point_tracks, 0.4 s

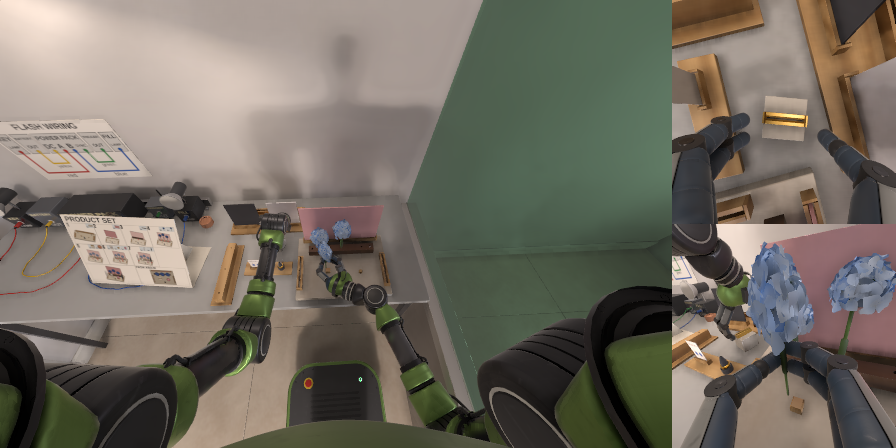R -38 134 827, -43 -55 72, 90 -34 28, 1, tips 0 -10 144, 12 8 146, -12 9 146. L -251 59 970, -30 50 81, 29 -76 57, 74, tips 0 46 146, 12 -45 147, -12 -45 147. Base. Camera 1669, 0 -60 -80
0: (339.2, 283.4, 0.741)
1: (322.2, 260.3, 0.824)
2: (327.4, 258.1, 0.830)
3: (0.000, -0.010, 0.144)
4: (0.012, 0.008, 0.146)
5: (-0.012, 0.009, 0.146)
10: (279.8, 222.8, 0.872)
11: (281.8, 228.2, 0.997)
12: (272.2, 245.5, 0.943)
13: (0.000, 0.046, 0.146)
14: (0.012, -0.045, 0.147)
15: (-0.012, -0.045, 0.147)
base: (0.000, 0.000, 0.000)

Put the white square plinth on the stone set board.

0: (339.2, 283.4, 0.742)
1: (322.3, 260.2, 0.825)
2: (327.3, 258.1, 0.830)
3: (0.000, -0.001, 0.141)
4: (0.012, -0.002, 0.141)
5: (-0.012, 0.000, 0.142)
10: (279.3, 226.7, 0.904)
11: (281.3, 231.6, 1.028)
12: (271.9, 248.5, 0.974)
13: (0.000, 0.045, 0.146)
14: (0.012, -0.045, 0.146)
